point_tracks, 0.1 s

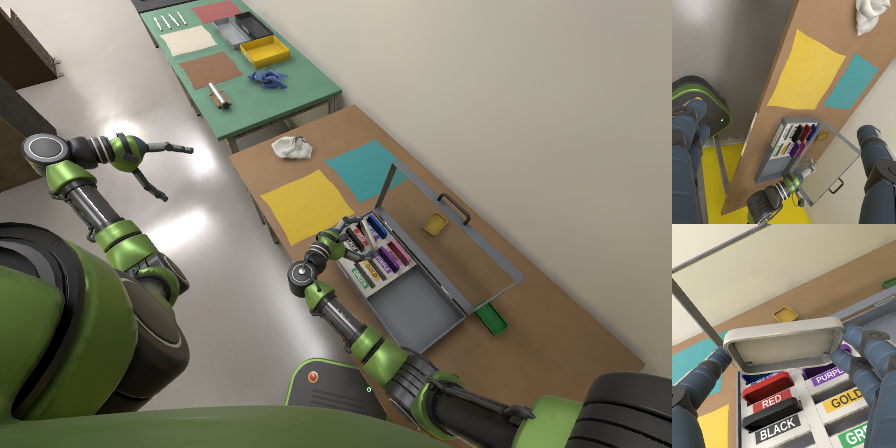R 86 38 812, 86 -16 49, 32 91 -26, 91, tips 0 -55 146, 12 57 147, -12 50 147. L -446 -140 755, 50 26 82, 53 -85 -5, 126, tips 0 75 145, 12 -74 147, -12 -74 147. Base. Camera 1749, 0 -53 -85
0: (328.9, 243.8, 0.754)
1: (357.5, 218.7, 0.827)
2: (370.7, 253.3, 0.798)
3: (0.000, -0.055, 0.146)
4: (0.012, 0.057, 0.147)
5: (-0.012, 0.050, 0.147)
10: (123.8, 151.2, 0.656)
11: (186.6, 149.3, 0.751)
12: (160.1, 194.6, 0.759)
13: (0.000, 0.075, 0.145)
14: (0.012, -0.074, 0.147)
15: (-0.012, -0.074, 0.147)
base: (0.000, 0.000, 0.000)

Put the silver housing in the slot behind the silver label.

0: (319.2, 244.3, 0.786)
1: (345.5, 223.0, 0.869)
2: (358.9, 249.6, 0.835)
3: (0.000, -0.046, 0.147)
4: (0.012, 0.044, 0.148)
5: (-0.012, 0.050, 0.148)
10: (123.9, 151.2, 0.656)
11: (186.6, 149.3, 0.751)
12: (160.2, 194.6, 0.759)
